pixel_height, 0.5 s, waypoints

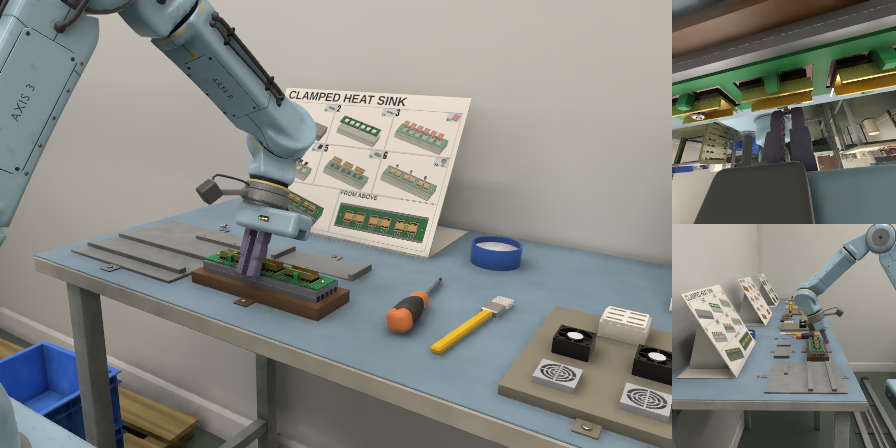R -120 290 765, -23 91 -34, 83 0 -56, 8. Base. Camera 335, 0 28 96, 100 -2 0

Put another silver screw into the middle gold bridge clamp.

R250261050501500499498 B500500500
